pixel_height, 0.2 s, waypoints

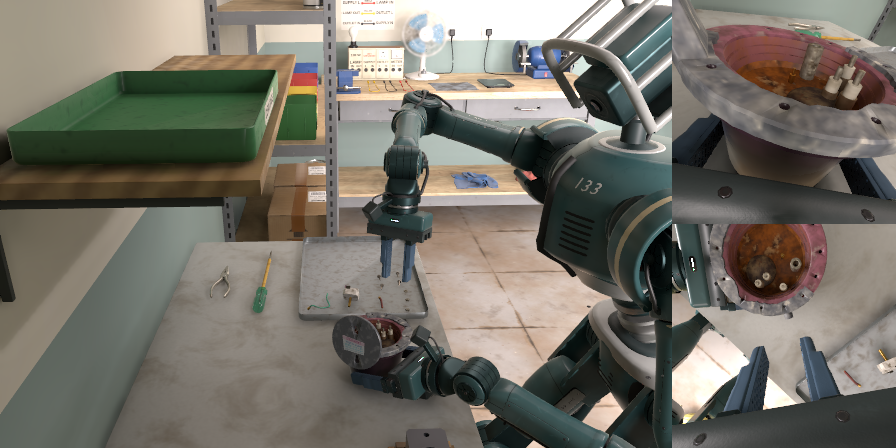R 110 536 1020, -5 99 -14, -87 3 49, 31. L 69 681 935, -74 28 62, 64 -1 77, 97. Base. Camera 703, 0 39 92, 100 1 0

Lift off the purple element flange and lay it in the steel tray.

R399285168509507497500 L375363022500500500491
